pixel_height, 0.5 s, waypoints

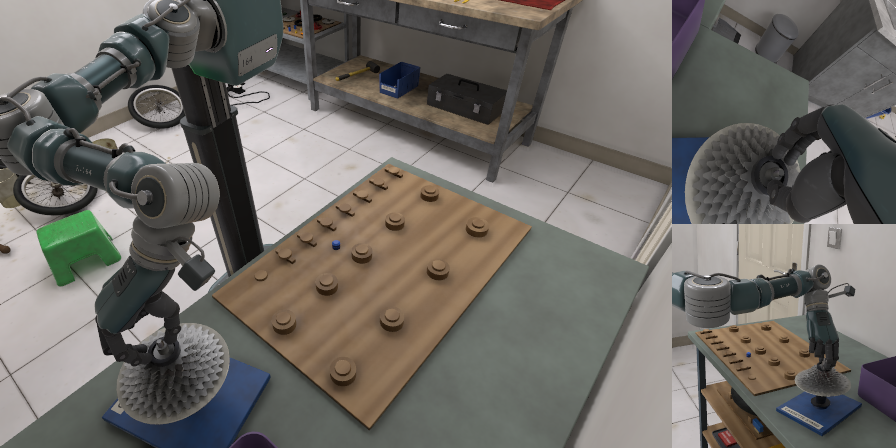R -256 499 323, 7 100 3, -85 8 -53, 21, tips 14 30 123, 24 66 124, 6 67 124, -10 43 56, -22 42 51. Base. Camera 653, -2 67 74, 100 4 0

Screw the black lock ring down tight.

R155343156500501500483t502506500i500496501m500495500r500499501l500499501 B500500500
